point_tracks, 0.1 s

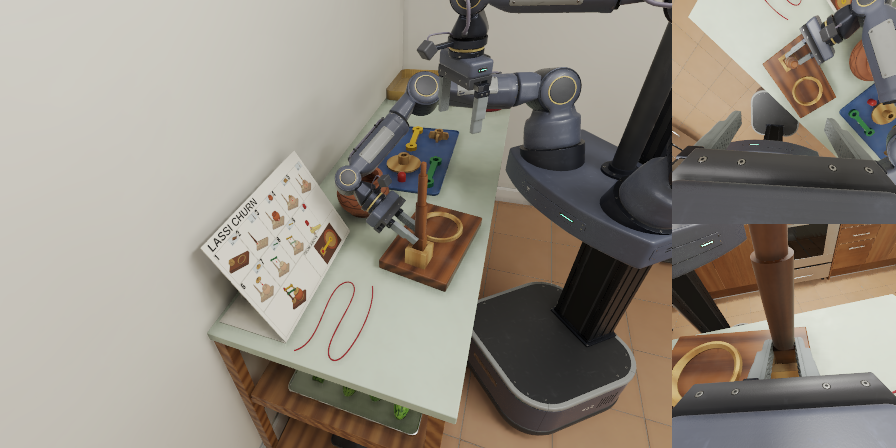R 203 27 999, 77 63 -10, -54 56 -63, 27. L 252 -222 800, 9 77 63, -31 -58 76, 110. Base. Camera 781, -9 -77 -63
0: (377.8, 204.5, 1.011)
1: (418.3, 228.3, 1.014)
2: (410.7, 239.1, 0.984)
10: (464.8, 53.1, 0.725)
11: (441.6, 103.5, 0.849)
12: (476.4, 126.8, 0.751)
base: (0.000, 0.000, 0.000)

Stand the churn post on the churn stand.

0: (378.1, 210.1, 1.023)
1: (415.8, 237.0, 1.018)
2: (412.6, 241.5, 1.005)
10: (464.9, 53.0, 0.725)
11: (441.7, 103.4, 0.849)
12: (476.5, 126.7, 0.751)
